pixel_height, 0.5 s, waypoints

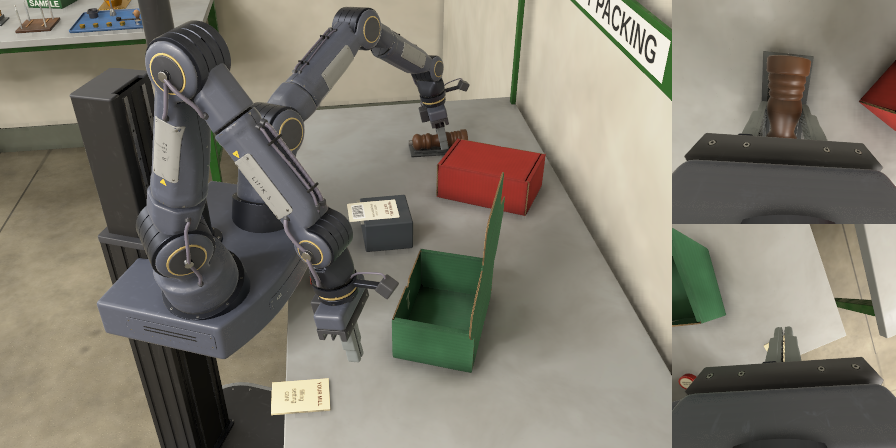R -18 824 842, 16 99 -5, -34 0 -94, 2. L 245 957 1799, 21 98 1, 4 0 -100, 46. Base. Camera 986, -3 56 83, 100 6 0

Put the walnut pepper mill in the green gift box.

R354351162500500500504 L442124077500500500487
